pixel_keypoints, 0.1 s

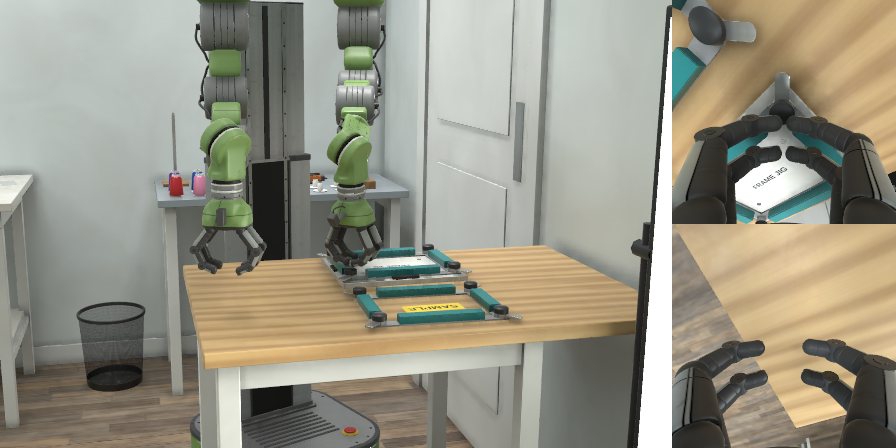R -207 95 1679, 0 98 21, 99 3 -15, 37, tips 18 -26 130, 18 26 131, -18 26 131, -18 -26 130. L 40 88 1874, 5 96 28, -85 -11 52, 3, tips 18 10 130, 18 -10 130, -18 -10 130, -18 10 130. Base. Camera 509, 0 -98 -20

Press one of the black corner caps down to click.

R391480501378569501408571500i500500500m500500500r500501500 L516486500513565500524568498t500500500i500499500m500500500r500500500 B500500500
